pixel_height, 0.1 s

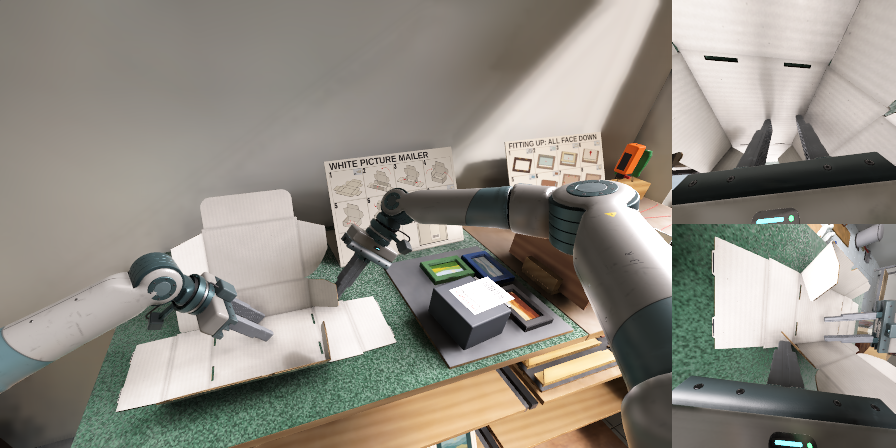R -2 537 540, -58 76 -30, -76 -63 -15, 0. L -165 555 457, 50 81 30, -50 0 87, 45. Base. Camera 574, 0 53 85, 100 0 0

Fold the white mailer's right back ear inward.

R324298054513505504500 L262330002499500502500 B500500500
